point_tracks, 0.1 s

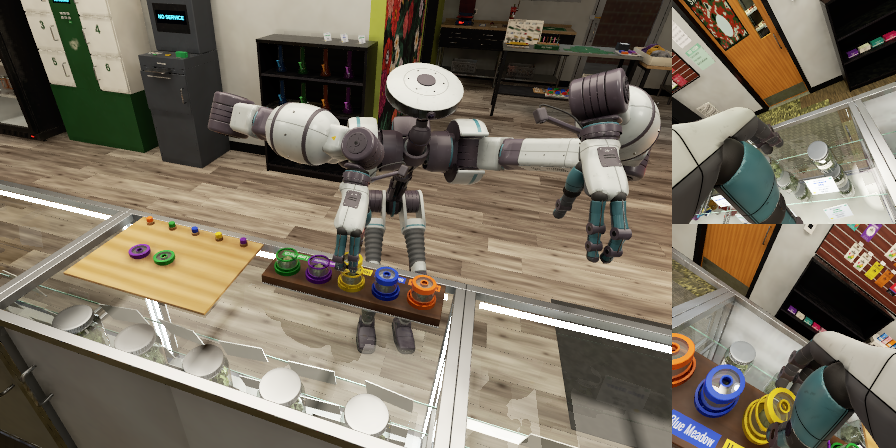R 37 78 934, -3 85 53, -33 49 -81, 44, tips 21 23 153, 34 87 154, 8 88 154. L 460 12 762, -2 84 54, -1 -54 84, 119, tips 21 14 152, 30 -130 154, 6 -130 154. Base. Camera 678, 2 -84 -54
0: (353.9, 211.8, 0.871)
1: (354.8, 248.9, 0.961)
2: (346.7, 264.2, 0.908)
3: (0.021, 0.023, 0.153)
4: (0.034, 0.087, 0.154)
5: (0.008, 0.088, 0.154)
10: (601.0, 172.1, 0.697)
11: (559.5, 210.7, 0.820)
12: (597.6, 251.5, 0.704)
13: (0.021, 0.014, 0.152)
14: (0.030, -0.130, 0.154)
15: (0.006, -0.130, 0.154)
base: (0.000, 0.000, 0.000)

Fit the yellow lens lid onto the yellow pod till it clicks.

0: (354.5, 213.1, 0.873)
1: (354.7, 251.7, 0.956)
2: (348.5, 263.5, 0.916)
3: (0.023, 0.049, 0.147)
4: (0.032, 0.074, 0.151)
5: (0.008, 0.075, 0.150)
10: (600.7, 171.9, 0.697)
11: (559.3, 210.5, 0.820)
12: (597.3, 251.3, 0.703)
